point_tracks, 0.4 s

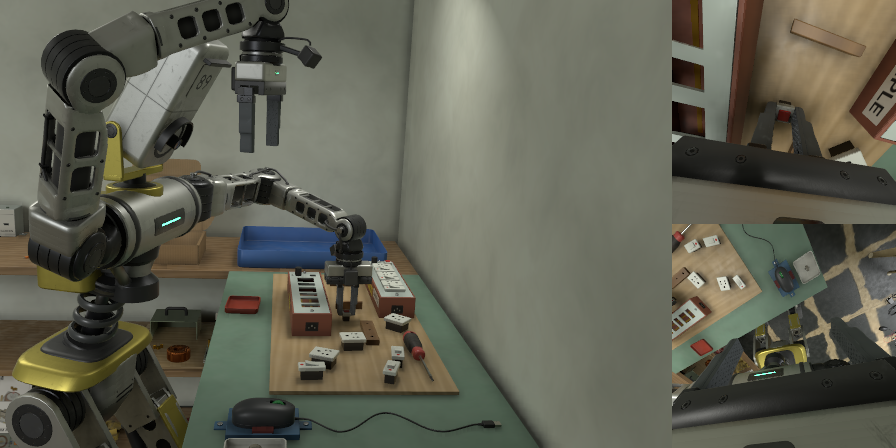R -119 -131 1022, -5 98 22, -22 20 -95, 110. L 26 213 1603, -4 98 22, 99 1 16, 21. Base. Camera 1390, 5 -98 -22
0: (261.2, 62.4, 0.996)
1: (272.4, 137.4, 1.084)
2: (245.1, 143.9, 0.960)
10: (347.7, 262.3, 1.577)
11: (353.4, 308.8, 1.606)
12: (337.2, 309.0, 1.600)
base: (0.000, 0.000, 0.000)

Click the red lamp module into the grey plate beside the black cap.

10: (348.1, 253.6, 1.572)
11: (349.8, 300.4, 1.600)
12: (341.7, 300.5, 1.596)
